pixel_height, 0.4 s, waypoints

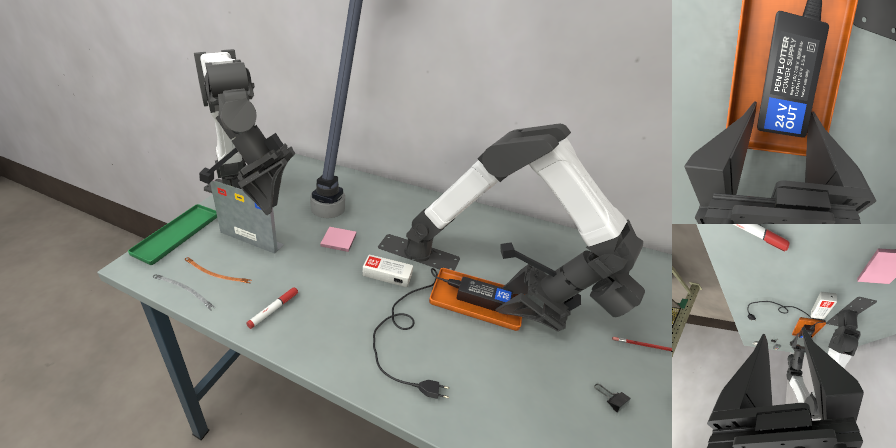R -136 474 705, 53 81 -26, 14 22 97, 40. L 359 669 634, -43 88 19, 42 1 91, 60. Camera 693, 0 59 80, 100 0 0

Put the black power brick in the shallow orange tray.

R268204220500500500499 L502298025500500500507
